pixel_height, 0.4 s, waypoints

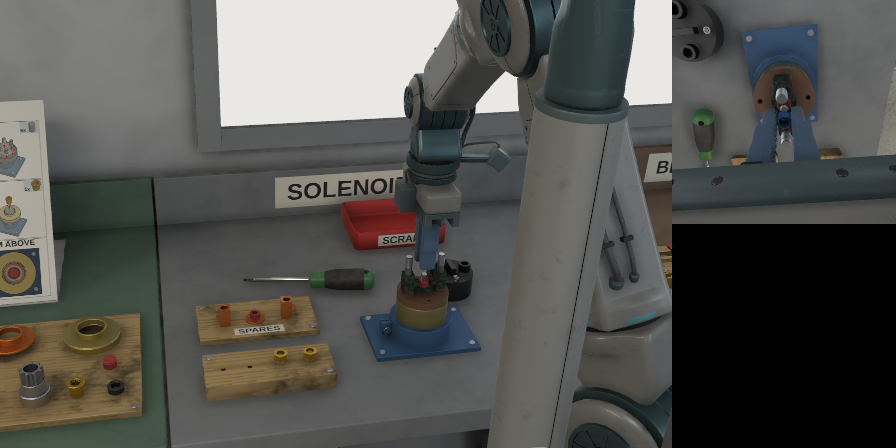R 137 599 1043, 0 100 0, 20 0 -98, 13. Base. Camera 730, 1 47 88, 100 -3 0

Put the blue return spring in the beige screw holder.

R413234169500499500495 B500500500
